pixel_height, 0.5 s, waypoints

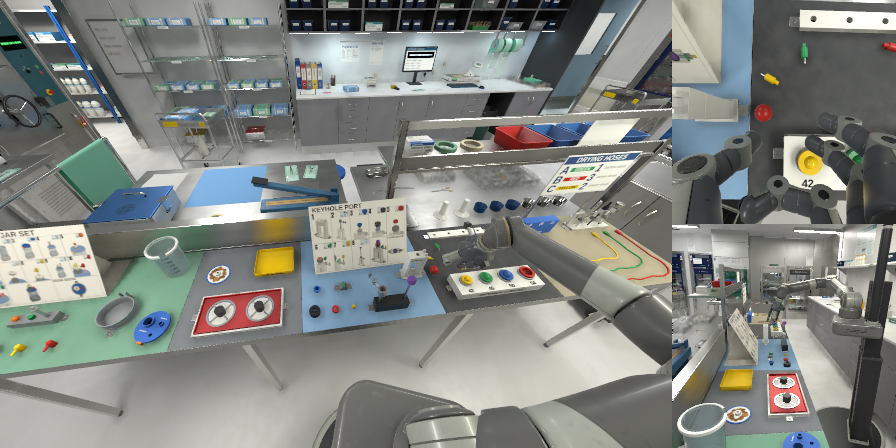R 478 710 546, -4 94 34, 99 0 10, 52, tips 0 -39 176, 30 48 178, 0 36 178, -30 -25 119. Base. Camera 839, 0 68 73, 100 0 0

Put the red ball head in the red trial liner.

R439259091501440500501t500500500i500500500m500500500r500500500 B500500500
